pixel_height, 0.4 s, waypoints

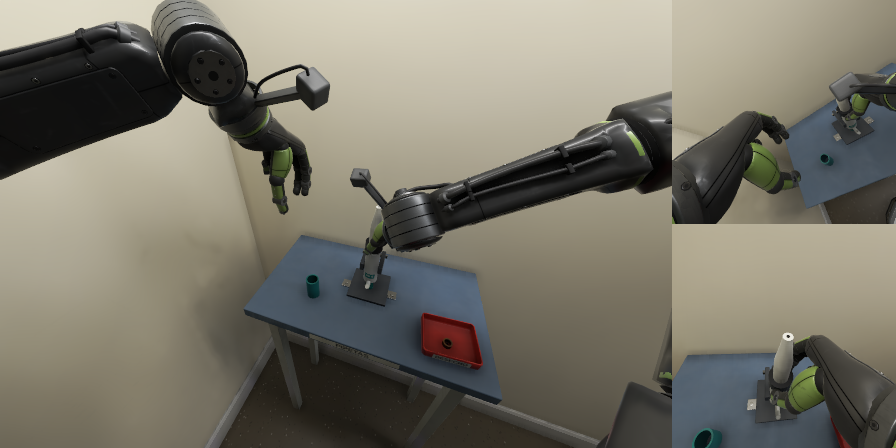R 89 326 391, -36 87 33, 68 0 74, 35, tips 14 22 124, 24 72 126, 5 72 126, -10 43 56, -22 42 51. L -77 184 352, 1 100 0, -29 0 -96, 52, tips 15 -13 124, 23 -80 125, 6 -80 125, -10 -40 66, -21 -39 59. Base. Camera 485, 0 57 82, 100 0 0

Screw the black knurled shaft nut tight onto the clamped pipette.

R375243159500441500515t501492500i500508500m501507500r500498506l501499503 L292196301500500500501t500500500i500500500m500500500r500500500l500500500 B500500500
